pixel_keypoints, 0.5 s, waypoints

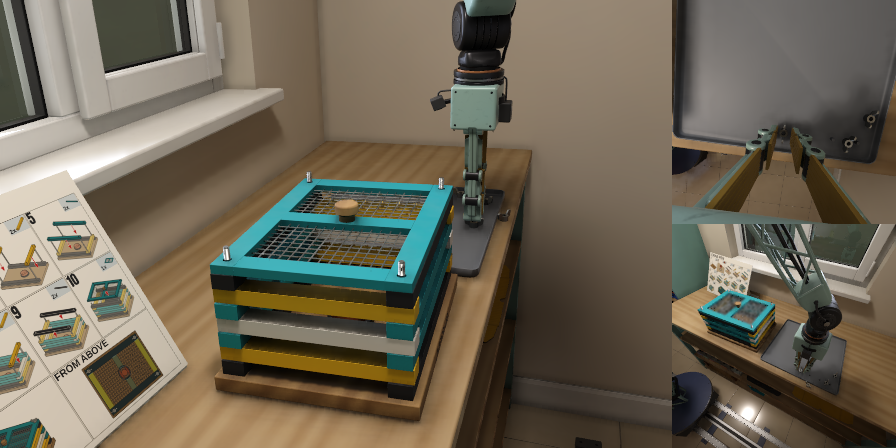R 269 -36 1261, 5 93 37, 33 -36 87, 26. Base. Camera 492, -5 -93 -37

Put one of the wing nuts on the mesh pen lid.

R638396505634490505638478505
